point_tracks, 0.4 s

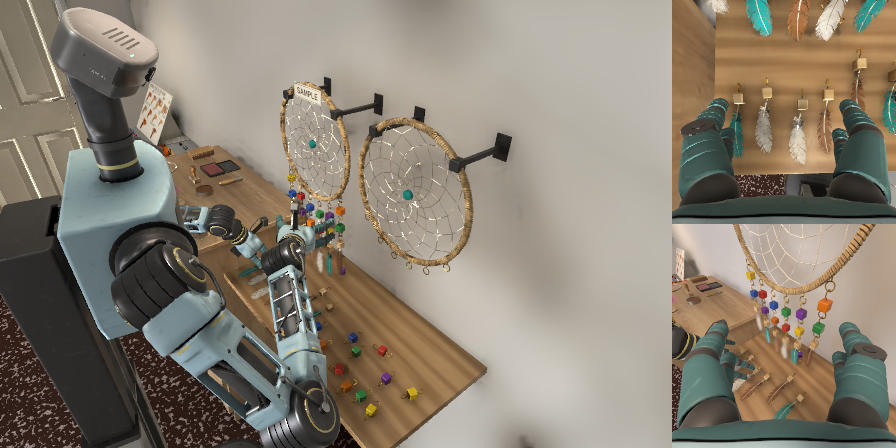R -77 9 1020, 12 -28 95, 99 6 -11, 112, tips 19 -66 131, 19 66 131, -19 66 131, -19 -66 131. L -213 109 1270, 44 53 72, 57 45 -68, 112, tips 19 66 131, 19 -66 131, -19 -66 131, -19 66 131. Base. Camera 874, -1 -84 -54
0: (293.4, 242.7, 0.906)
1: (278.1, 225.1, 1.027)
2: (330.4, 228.3, 1.013)
3: (0.019, -0.066, 0.131)
4: (0.019, 0.066, 0.131)
5: (-0.019, 0.066, 0.131)
6: (-0.019, -0.066, 0.131)
10: (242.5, 238.6, 1.183)
11: (276.0, 269.6, 1.225)
12: (256.5, 247.7, 1.315)
13: (0.019, 0.066, 0.131)
14: (0.019, -0.066, 0.131)
15: (-0.019, -0.066, 0.131)
16: (-0.019, 0.066, 0.131)
base: (0.000, 0.000, 0.000)

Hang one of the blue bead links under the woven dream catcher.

0: (293.5, 243.3, 0.906)
1: (280.6, 226.0, 1.027)
2: (328.5, 229.6, 1.013)
3: (0.019, -0.054, 0.131)
4: (0.019, 0.054, 0.131)
5: (-0.019, 0.054, 0.131)
6: (-0.019, -0.054, 0.131)
10: (242.5, 238.6, 1.183)
11: (275.2, 268.7, 1.228)
12: (257.2, 248.5, 1.311)
13: (0.019, 0.054, 0.131)
14: (0.019, -0.054, 0.131)
15: (-0.019, -0.054, 0.131)
16: (-0.019, 0.054, 0.131)
